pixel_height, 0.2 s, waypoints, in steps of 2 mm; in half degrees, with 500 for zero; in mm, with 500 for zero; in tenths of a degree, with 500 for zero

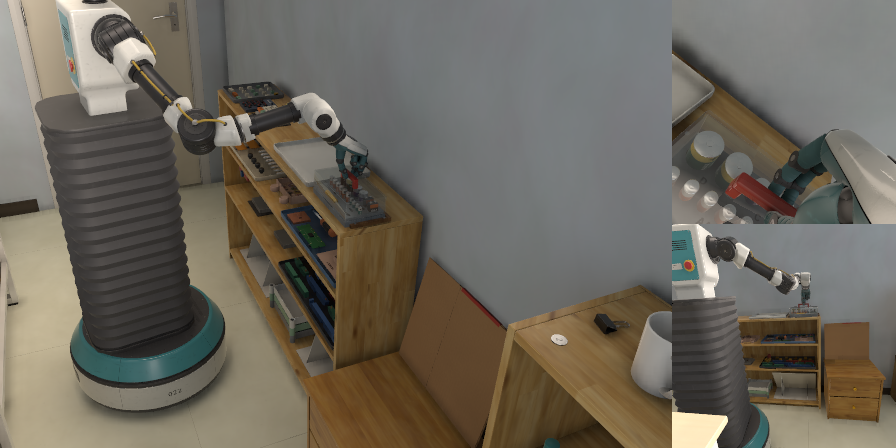R 60 750 1578, 0 100 3, 89 -2 45, 9, tips 16 34 124, 23 58 126, 7 58 126, -10 43 56, -22 42 51. Base. Camera 1723, 1 50 86, 100 -3 0

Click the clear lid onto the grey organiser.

R349173486500500500491t501516495i499492497m499491496r500499500l501499501 B500500500
